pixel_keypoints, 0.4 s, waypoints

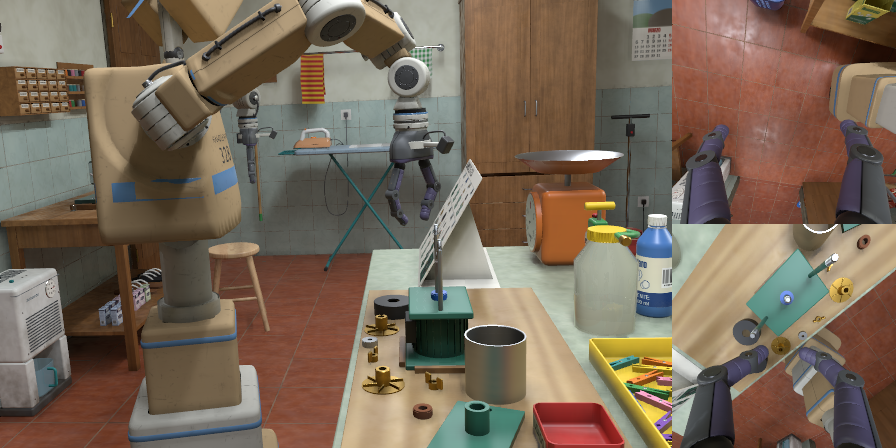R 136 -16 1181, 6 98 19, -77 16 -61, 35, tips 0 -26 146, 0 25 146. L -259 -147 2072, 5 98 19, 15 18 -97, 126, tips 0 75 146, 0 -74 147. Base. Camera 470, -5 -98 -19

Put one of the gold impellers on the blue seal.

R546492580559579579536589578t500500500i500500500 L413369500 B500500500
